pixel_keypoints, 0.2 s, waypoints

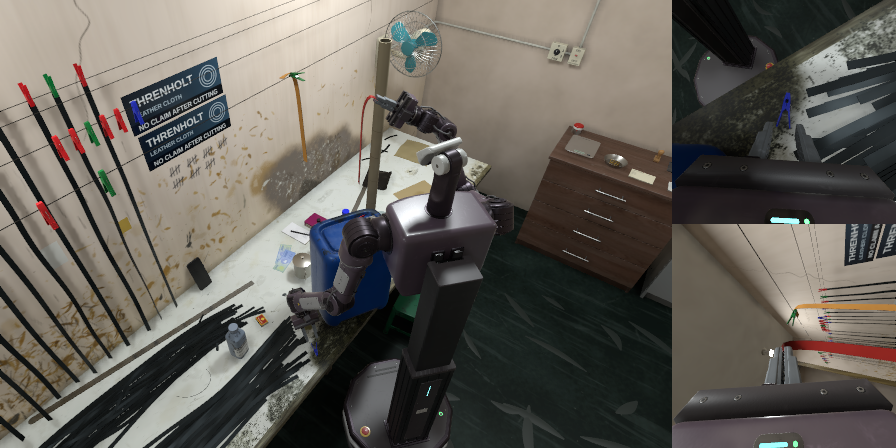R 136 -398 1382, -85 -22 -48, -48 70 53, 2. L -106 490 1875, 26 89 36, -93 33 -15, 32. Base. Camera 1706, 1 -72 -69

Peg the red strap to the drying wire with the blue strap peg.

R570333500542311502540316498 L468638505470673505481668505 B500500500
